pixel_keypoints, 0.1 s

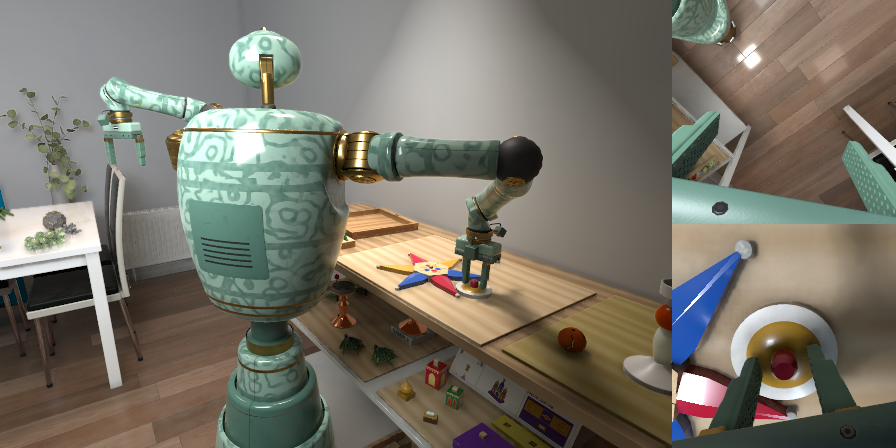R 383 160 1130, 0 96 28, 68 20 -70, 42. L -669 -200 1306, 0 96 28, -94 -9 32, 110. Base. Camera 1372, 0 -96 -28

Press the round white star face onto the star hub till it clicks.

R640523500631582491642586510 L286348500 B500500500
